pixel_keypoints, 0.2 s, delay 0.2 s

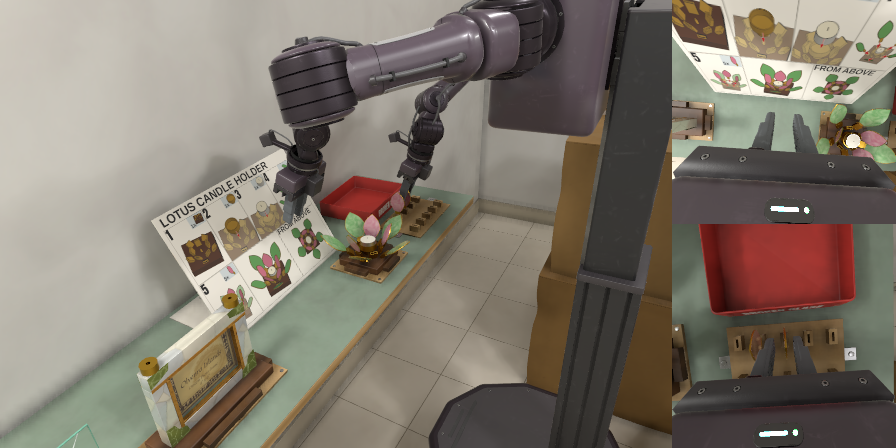R 198 -87 1453, -20 75 63, 54 -45 71, 24. L -91 -23 1071, -21 75 63, 54 -45 71, 24. Base. Camera 713, -9 -87 -48

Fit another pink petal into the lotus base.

R580404501566457507569453495 L466414499
